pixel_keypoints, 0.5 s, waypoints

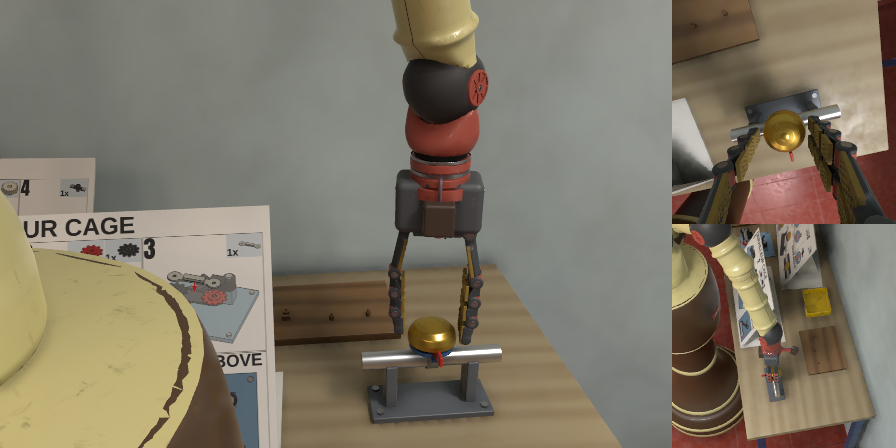R 114 112 717, 2 92 40, 99 3 -13, 63. Camera 516, -2 -92 -40

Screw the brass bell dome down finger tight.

R598502499581666444607615551
